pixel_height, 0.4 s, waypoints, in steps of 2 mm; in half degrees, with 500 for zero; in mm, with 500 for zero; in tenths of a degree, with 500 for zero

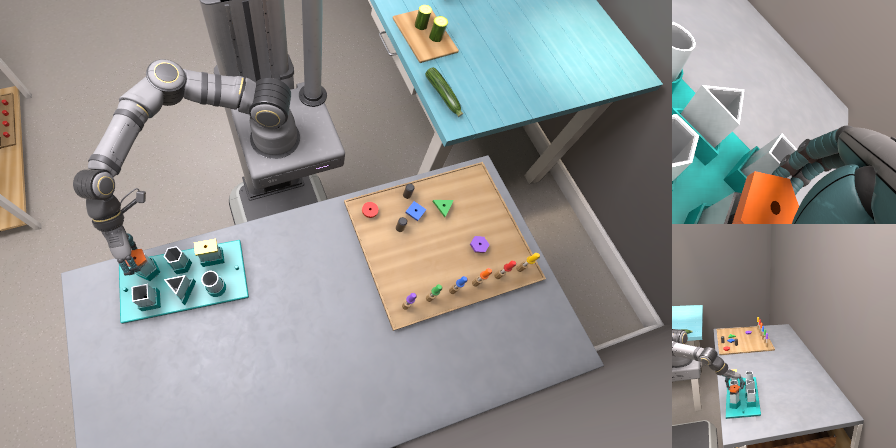R -452 1046 369, 0 100 -1, 22 -1 -98, 40, tips 13 13 105, 20 66 105, 5 65 105. Base. Camera 1988, 4 91 41, 100 -4 0

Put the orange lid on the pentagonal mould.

R134258468501499500485t503538486i498480495m500482494 B500500500
